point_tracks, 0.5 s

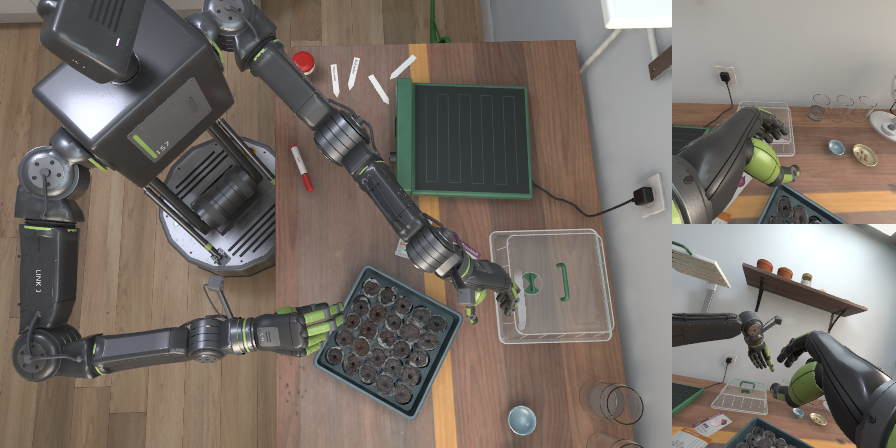R -12 155 892, 81 -20 56, 57 3 -82, 34, tips 15 23 124, 24 71 125, 6 71 125, -10 40 66, -22 39 60. L 298 172 950, 18 77 61, -96 28 -7, 52, tips 15 -13 124, 21 -80 126, 4 -81 125, -13 -81 121, -27 -83 110. Camera 1228, 0 -22 -98
0: (270.5, 329.9, 0.825)
1: (320.5, 306.1, 0.914)
2: (337.1, 311.1, 0.870)
3: (0.015, 0.023, 0.124)
4: (0.024, 0.071, 0.125)
5: (0.006, 0.071, 0.125)
6: (-0.010, 0.040, 0.066)
7: (-0.022, 0.039, 0.060)
10: (490.3, 267.5, 0.876)
11: (471.8, 317.4, 0.947)
12: (506.8, 306.6, 0.952)
13: (0.015, -0.013, 0.124)
14: (0.021, -0.080, 0.126)
15: (0.004, -0.081, 0.125)
16: (-0.013, -0.081, 0.121)
17: (-0.027, -0.083, 0.110)

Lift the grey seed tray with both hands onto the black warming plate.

0: (259.1, 350.3, 0.847)
1: (307.2, 336.5, 0.943)
2: (323.8, 338.0, 0.901)
4: (0.024, 0.072, 0.125)
5: (0.007, 0.072, 0.125)
6: (-0.010, 0.040, 0.065)
7: (-0.021, 0.039, 0.060)
10: (490.2, 267.6, 0.876)
11: (471.7, 317.5, 0.947)
12: (506.7, 306.6, 0.952)
13: (0.015, -0.014, 0.124)
